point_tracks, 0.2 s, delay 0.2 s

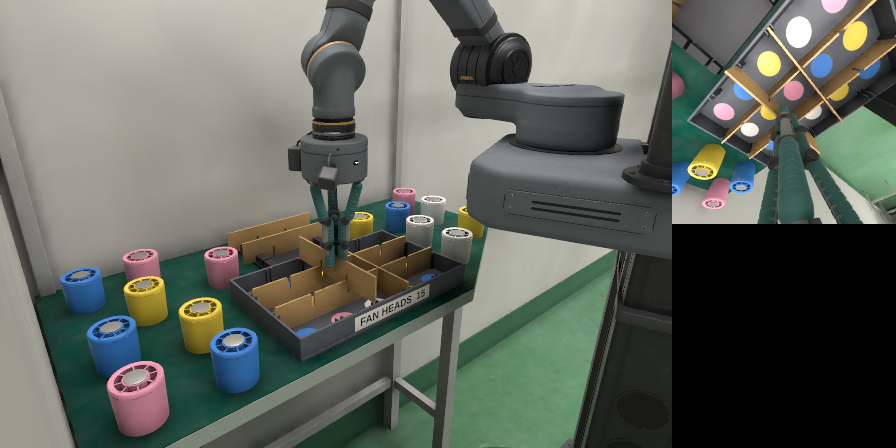R 0 56 731, 1 93 36, 79 -23 57, 7. Base. Camera 389, -1 -93 -36
0: (333.7, 186.6, 0.687)
1: (328.2, 259.5, 0.723)
2: (341.2, 254.9, 0.739)
base: (0.000, 0.000, 0.000)

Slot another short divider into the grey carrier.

0: (334.4, 204.9, 0.699)
1: (330.3, 275.1, 0.736)
2: (339.9, 271.6, 0.748)
